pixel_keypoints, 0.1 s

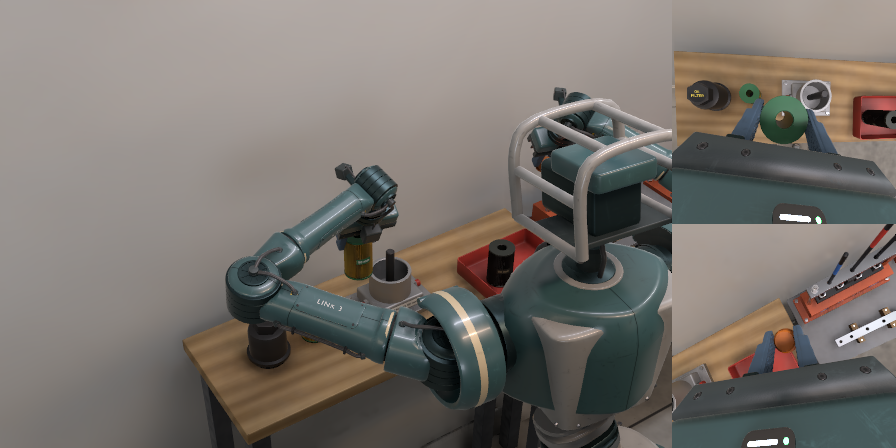R 448 -139 2108, -10 38 92, 97 -19 18, 26. L 40 29 1872, -13 44 89, 94 -22 25, 55. Base. Camera 1404, -3 -79 -61

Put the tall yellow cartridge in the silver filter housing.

R723363500702404501710401499 L544459518553496516519505520 B500500500
